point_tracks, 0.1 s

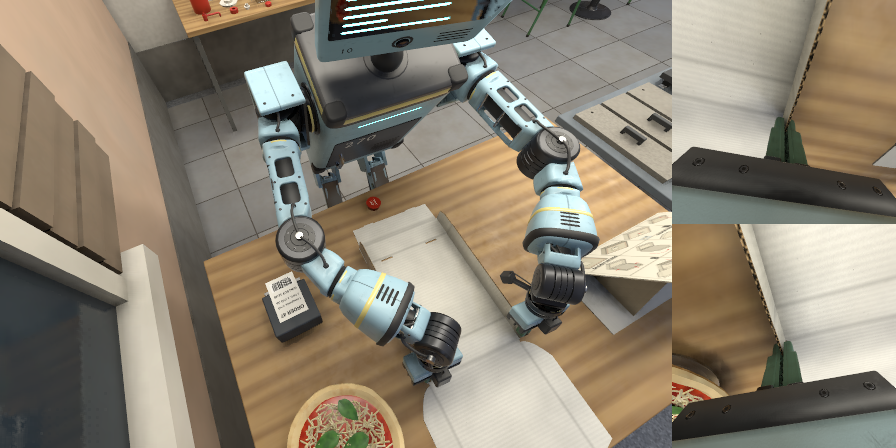R 211 349 700, 13 68 72, 93 -34 15, 2. L 459 259 745, 13 68 72, 93 -34 16, 2. Base. Camera 835, -4 -52 -86
0: (431.9, 355.4, 0.614)
1: (422.7, 376.6, 0.699)
2: (431.1, 372.6, 0.702)
10: (540.2, 304.7, 0.659)
11: (526.4, 326.9, 0.747)
12: (518.9, 330.5, 0.743)
base: (0.000, 0.000, 0.000)

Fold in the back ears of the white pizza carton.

0: (432.6, 354.6, 0.616)
1: (425.3, 375.5, 0.700)
2: (432.3, 370.7, 0.705)
10: (539.0, 304.7, 0.659)
11: (524.0, 328.5, 0.745)
12: (516.4, 330.7, 0.743)
